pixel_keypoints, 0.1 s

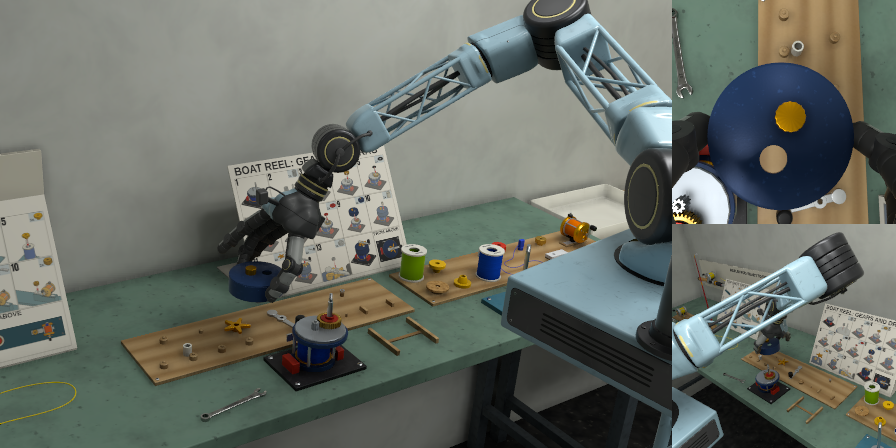R -145 93 1687, -52 84 13, -51 -43 75, 99, tips 0 -64 176, 30 99 175, 0 59 178, -30 95 176. Base. Camera 926, 7 -91 -40

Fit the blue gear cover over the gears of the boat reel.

R478483493465586494432550483t500517500i500500500m500475498r500500500 B500500500
